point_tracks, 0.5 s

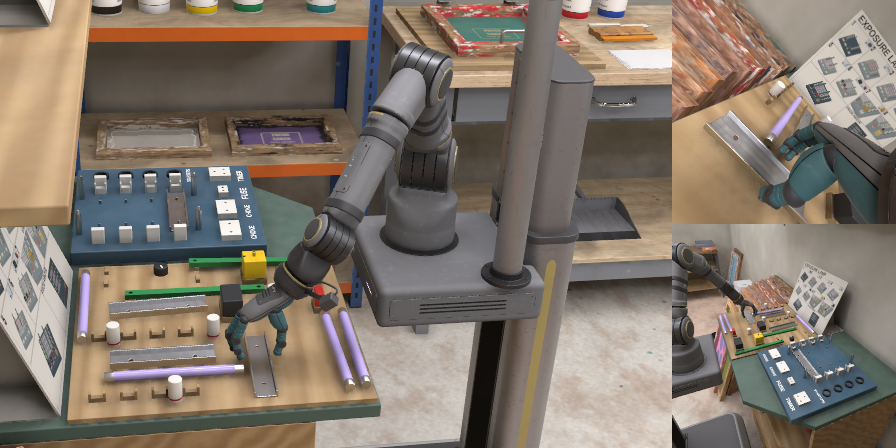R -122 200 1638, -5 89 46, -98 4 -18, 46, tips 12 10 104, 17 68 105, 3 68 106. Base. Camera 969, 5 -89 -46
0: (259.0, 284.2, 1.583)
1: (278.4, 348.3, 1.644)
2: (236.9, 350.7, 1.632)
3: (0.012, 0.010, 0.104)
4: (0.017, 0.068, 0.105)
5: (0.003, 0.068, 0.106)
base: (0.000, 0.000, 0.000)

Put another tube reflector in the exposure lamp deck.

0: (259.1, 288.1, 1.586)
1: (275.9, 352.1, 1.647)
2: (239.7, 354.2, 1.637)
3: (0.012, 0.017, 0.104)
4: (0.017, 0.062, 0.105)
5: (0.003, 0.062, 0.105)
